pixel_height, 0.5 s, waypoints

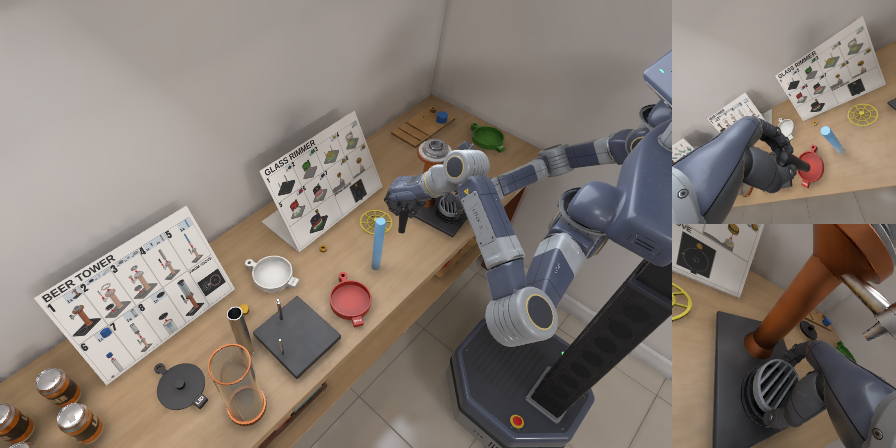R 393 1137 1067, -3 99 11, -26 -12 96, 76, tips 15 1 125, 24 92 126, 6 92 125, -11 42 56, -22 42 51. L 165 816 743, 0 100 0, 87 0 -50, 15, tips 16 -31 124, 25 -60 125, 7 -61 125, -10 -43 56, -22 -42 51. Base. Camera 1196, 0 76 65, 100 0 0

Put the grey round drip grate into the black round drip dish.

R451206050493500498486t501517501i500493501m500491499r500500500l501500500 L404210380500500500486t504469486i496516493m499516492r500501500l500500500 B500500500
